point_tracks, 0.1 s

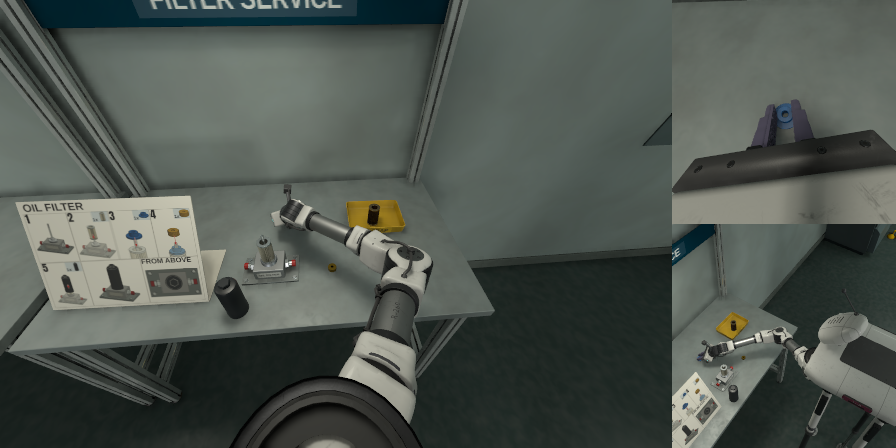R -190 -28 937, -32 2 95, 89 -33 31, 21. Base. Head -5 44. Camera 659, 0 -71 -70
0: (288.7, 213.9, 0.823)
1: (278.9, 217.3, 0.931)
2: (289.3, 213.8, 0.943)
base: (0.000, 0.000, 0.000)
head: (-0.088, 0.775)

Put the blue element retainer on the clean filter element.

0: (288.3, 211.3, 0.816)
1: (281.1, 214.2, 0.926)
2: (286.3, 212.5, 0.933)
head: (-0.086, 0.774)
